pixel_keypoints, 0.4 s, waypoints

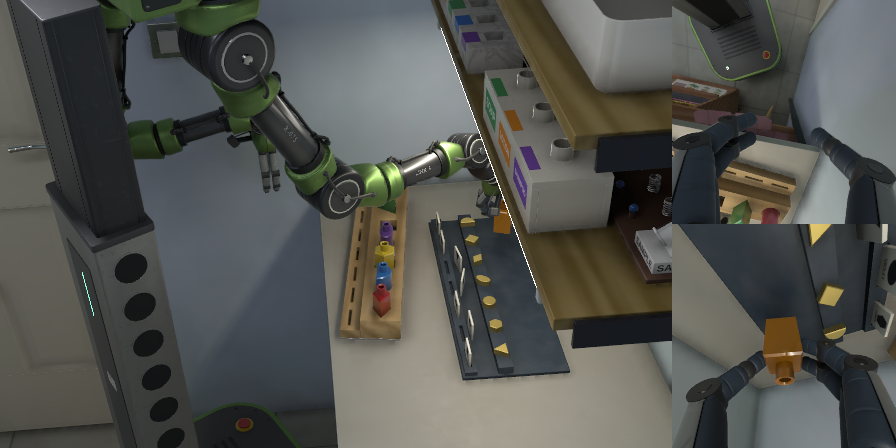R 375 -31 2063, 16 50 85, -96 -11 25, 32, tips 0 -25 145, 12 24 146, -12 24 147. L -157 -110 2159, 5 81 59, -19 -57 80, 60, tips 0 39 145, 12 -38 146, -12 -38 146. Base. Camera 2108, -5 -81 -59

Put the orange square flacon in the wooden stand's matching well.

R589419502598463504581462500t500513496i500489497m500489497 L428363500430414501435443499t500501500i500500500m500500500 B500500500
